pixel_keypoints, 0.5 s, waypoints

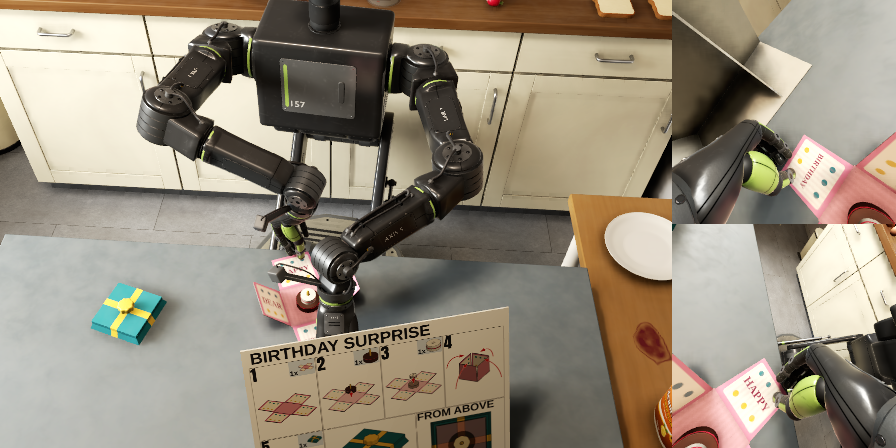R -84 58 1488, 25 78 57, -61 -34 72, 12, tips 15 34 124, 21 62 126, 4 60 125, -12 61 122, -27 63 109. L -9 229 1342, 6 36 93, 5 -93 36, 13, tips 15 -33 124, 21 -62 126, 4 -60 125, -12 -61 122, -28 -63 110. Base. Camera 2030, 1 -65 -76

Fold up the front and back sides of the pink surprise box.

R443470497463542498456535495t500500500i500498499m500500500r500500500l500500500 L488656497494666496493687498t500500500i500503499m500500500l500500500 B500500500
